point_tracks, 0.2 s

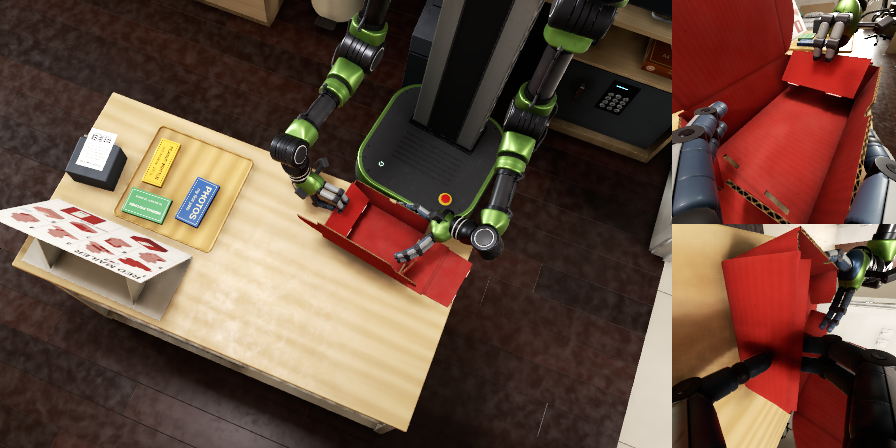R 12 -38 1830, 73 61 31, 47 -13 -87, 24, tips 0 -21 125, 12 21 131, -12 19 132. L 170 25 1806, -94 18 28, -2 -88 48, 126, tips 0 87 137, 12 -69 148, -12 -72 147. Base. Camera 2548, 1 -32 -95
0: (306.5, 180.9, 1.793)
1: (335.5, 210.2, 1.849)
2: (343.2, 207.9, 1.811)
3: (0.000, -0.021, 0.125)
4: (0.012, 0.021, 0.131)
5: (-0.012, 0.019, 0.132)
10: (443.0, 224.4, 1.772)
11: (396.8, 208.6, 1.841)
12: (400.4, 257.0, 1.771)
13: (0.000, 0.087, 0.137)
14: (0.012, -0.069, 0.148)
15: (-0.012, -0.072, 0.147)
base: (0.000, 0.000, 0.000)

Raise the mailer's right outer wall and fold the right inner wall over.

0: (306.3, 181.4, 1.795)
1: (336.8, 210.2, 1.843)
2: (341.8, 208.6, 1.818)
3: (0.000, -0.018, 0.125)
4: (0.012, 0.012, 0.127)
5: (-0.012, 0.008, 0.127)
10: (442.8, 224.7, 1.772)
11: (396.6, 208.9, 1.842)
12: (400.2, 257.3, 1.771)
13: (0.000, 0.084, 0.139)
14: (0.012, -0.068, 0.148)
15: (-0.012, -0.071, 0.147)
